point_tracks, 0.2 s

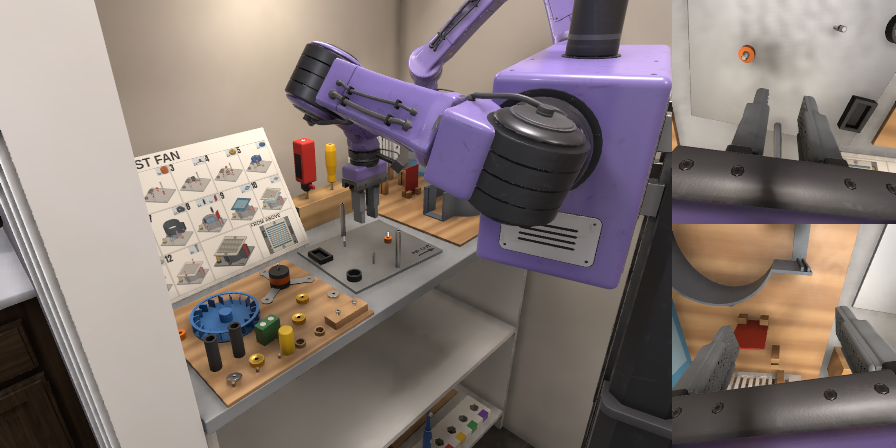R 224 -192 1171, 4 90 44, -55 39 -74, 94. L 68 -22 1028, 5 91 41, -75 31 -58, 30. Base. Camera 522, -5 -90 -44
0: (423.1, 102.4, 1.118)
1: (429.8, 143.5, 1.213)
2: (412.0, 155.3, 1.129)
10: (363.6, 162.6, 0.979)
11: (356.9, 216.5, 1.014)
12: (372.6, 210.1, 1.043)
base: (0.000, 0.000, 0.000)

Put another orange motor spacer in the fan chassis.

0: (422.8, 102.3, 1.117)
1: (429.6, 143.4, 1.212)
2: (411.7, 155.2, 1.128)
10: (308.9, 177.9, 0.956)
11: (304.7, 233.0, 0.988)
12: (322.8, 226.2, 1.017)
